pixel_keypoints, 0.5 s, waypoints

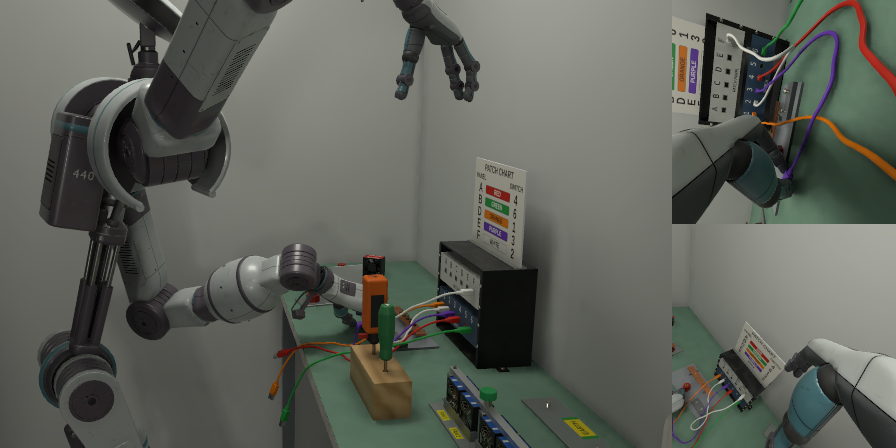R 181 -248 1341, -2 98 19, 86 -8 50, 119, tips 21 -14 152, 30 130 154, 6 130 155. L 56 238 1747, 12 58 81, -99 3 12, 2, tips 20 -42 153, 24 -74 155, 9 -55 93. Base. Camera 1470, 2 -98 -19

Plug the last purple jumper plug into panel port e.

R598202500 L517599498519635498525635499t503483494i502518493m500500493 B500500500
